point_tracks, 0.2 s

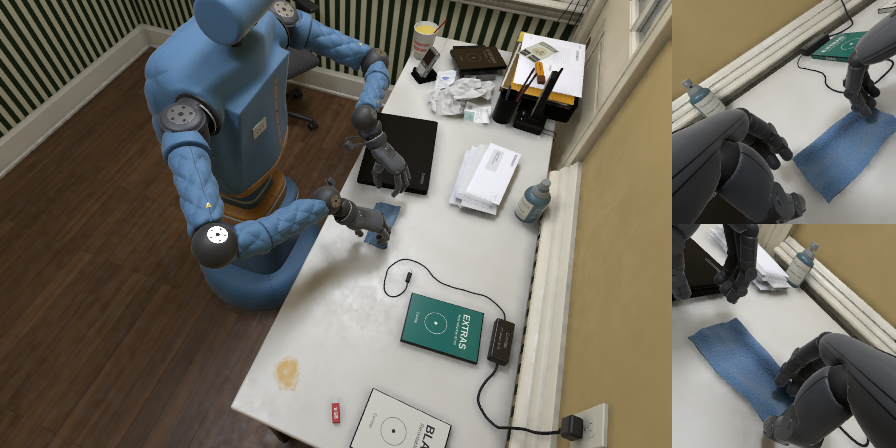R 97 25 1180, 8 52 85, 100 -3 -7, 34, tips 17 21 124, 26 72 125, 6 72 125, -15 73 121. L 154 -109 1242, -2 70 71, -84 -39 37, 39, tips 17 -19 124, 26 -74 125, 6 -75 125, -15 -75 121. Camera 1025, 0 -57 -82
0: (368.4, 208.8, 1.078)
1: (359.4, 232.1, 1.182)
2: (378.3, 231.5, 1.178)
3: (0.017, 0.021, 0.124)
4: (0.026, 0.072, 0.125)
5: (0.006, 0.072, 0.125)
6: (-0.015, 0.073, 0.121)
10: (390.7, 153.9, 1.157)
11: (377.6, 183.3, 1.253)
12: (395.1, 190.3, 1.231)
13: (0.017, -0.019, 0.124)
14: (0.026, -0.074, 0.125)
15: (0.006, -0.075, 0.125)
16: (-0.015, -0.075, 0.121)

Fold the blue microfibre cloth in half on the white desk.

0: (367.5, 212.0, 1.089)
1: (358.7, 234.7, 1.193)
2: (377.5, 234.0, 1.189)
4: (0.026, 0.071, 0.125)
6: (-0.015, 0.072, 0.121)
10: (383.6, 164.3, 1.145)
11: (372.4, 191.3, 1.246)
12: (390.4, 197.9, 1.226)
14: (0.026, -0.075, 0.125)
